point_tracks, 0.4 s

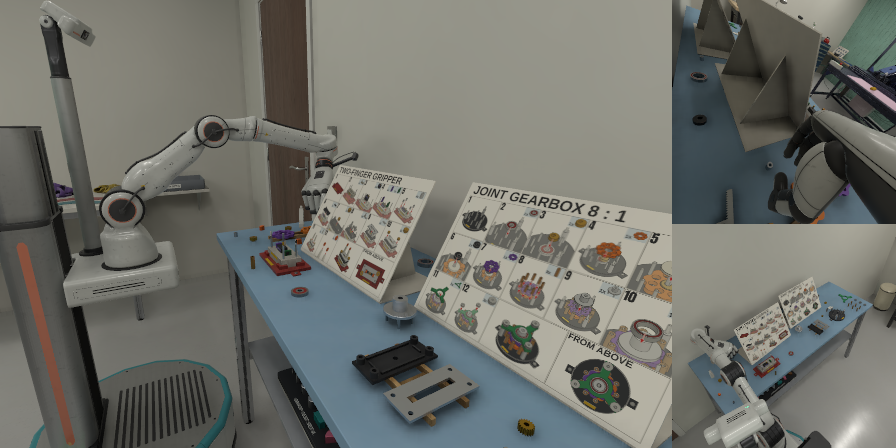R -18 -13 1280, 17 96 21, -33 25 -91, 15, tips 25 40 155, 24 93 157, 9 61 106, -14 57 94, -30 56 84. Base. Camera 387, -1 -96 -26
0: (323.9, 186.3, 1.255)
1: (331.6, 218.2, 1.296)
2: (328.2, 220.6, 1.264)
3: (0.025, 0.040, 0.155)
4: (0.024, 0.093, 0.157)
5: (0.009, 0.061, 0.106)
6: (-0.014, 0.057, 0.094)
7: (-0.030, 0.056, 0.084)
base: (0.000, 0.000, 0.000)

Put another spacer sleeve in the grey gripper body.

0: (324.7, 190.6, 1.254)
1: (332.4, 222.5, 1.294)
2: (329.0, 225.0, 1.262)
3: (0.025, 0.041, 0.155)
5: (0.008, 0.061, 0.105)
7: (-0.030, 0.055, 0.084)
